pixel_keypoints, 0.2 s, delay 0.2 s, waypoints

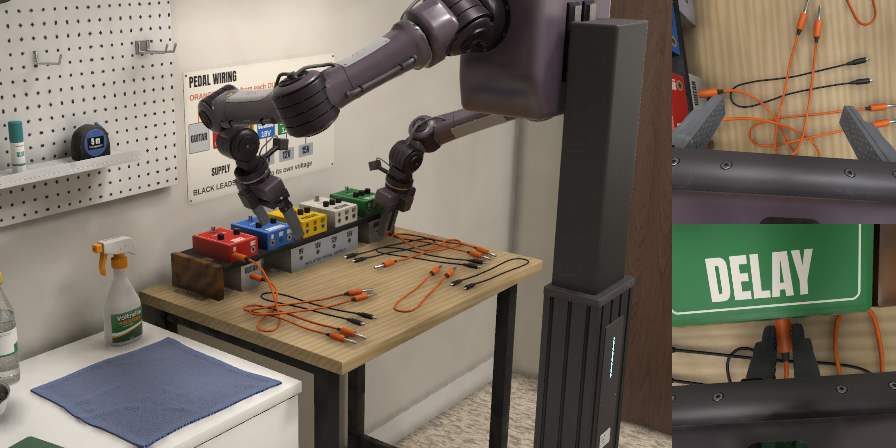R 125 16 2435, -22 86 45, 64 -22 74, 13. L -113 3 1952, 36 77 53, 62 23 -75, 110. Base. Camera 741, 1 -96 -28

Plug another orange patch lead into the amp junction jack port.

R555444504540506507545504502 L419431501463512501425490501 B500500500
